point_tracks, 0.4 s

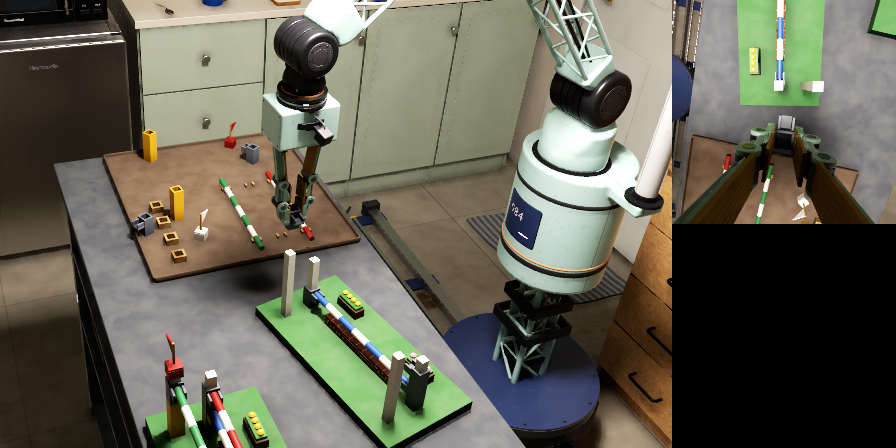R -85 -28 1602, -10 80 59, -87 22 -45, 23. Base. Camera 1122, 9 -81 -58
0: (295.8, 155.6, 1.532)
1: (301.0, 206.1, 1.611)
2: (281.5, 210.7, 1.592)
base: (0.000, 0.000, 0.000)

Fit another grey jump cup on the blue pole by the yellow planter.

0: (318.2, 174.9, 1.504)
1: (320.6, 225.4, 1.582)
2: (306.0, 230.5, 1.565)
